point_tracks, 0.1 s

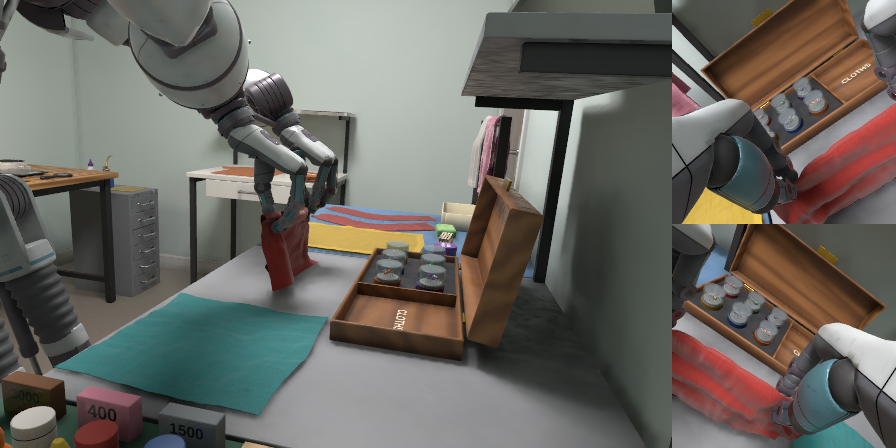R -105 -7 840, -6 97 22, 98 10 -17, 0, tips 22 49 154, 31 66 155, 5 61 155. L -54 -44 1017, -6 98 21, -96 -11 27, 0, tips 21 -48 154, 31 -64 155, 5 -61 154. Camera 1096, 6 -97 -22
0: (279.4, 151.6, 0.814)
1: (271.5, 218.3, 0.842)
2: (282.2, 219.5, 0.838)
3: (0.022, 0.049, 0.154)
4: (0.031, 0.066, 0.155)
5: (0.005, 0.061, 0.155)
10: (312.6, 147.0, 0.992)
11: (305.7, 202.3, 1.019)
12: (314.4, 203.2, 1.014)
13: (0.021, -0.048, 0.154)
14: (0.031, -0.064, 0.155)
15: (0.005, -0.061, 0.154)

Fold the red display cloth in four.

0: (281.2, 155.9, 0.814)
1: (274.8, 222.7, 0.841)
2: (285.6, 223.6, 0.838)
3: (0.023, 0.068, 0.148)
4: (0.030, 0.055, 0.151)
5: (0.006, 0.056, 0.152)
10: (313.0, 150.4, 0.994)
11: (307.0, 205.7, 1.020)
12: (315.6, 206.4, 1.015)
13: (0.022, -0.065, 0.148)
14: (0.029, -0.052, 0.151)
15: (0.007, -0.057, 0.152)
